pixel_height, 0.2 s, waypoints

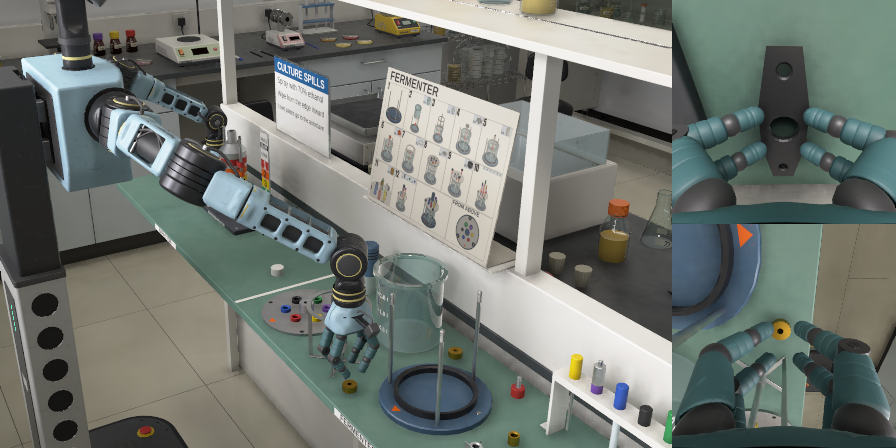R 21 859 1297, 0 100 0, -86 0 -51, 18, tips 18 -17 131, 19 17 131, -19 17 131, -19 -17 131. L -356 915 2328, 0 100 0, -49 0 87, 31, tips 18 23 109, 19 -24 110, -19 -24 110, -19 23 110. Base. Camera 925, 0 41 91, 100 0 0

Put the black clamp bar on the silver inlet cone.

R348363066i500500500m500500500r500500500 L218173062500516500485t500492496i500510495m500510495r500490494 B500500500
